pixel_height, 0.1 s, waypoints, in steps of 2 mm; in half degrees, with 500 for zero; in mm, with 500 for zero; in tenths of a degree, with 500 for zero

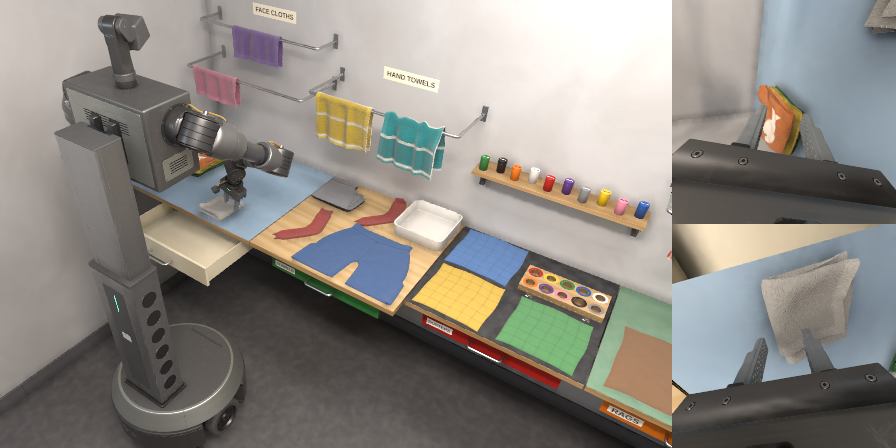R -405 1271 1837, -19 95 25, -78 -30 55, 46. L -600 1175 2007, 41 53 74, -31 85 -43, 45. Base. Camera 2112, 2 60 80, 100 -3 0

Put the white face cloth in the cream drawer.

R231203420501500501500 L190161468 B500500500
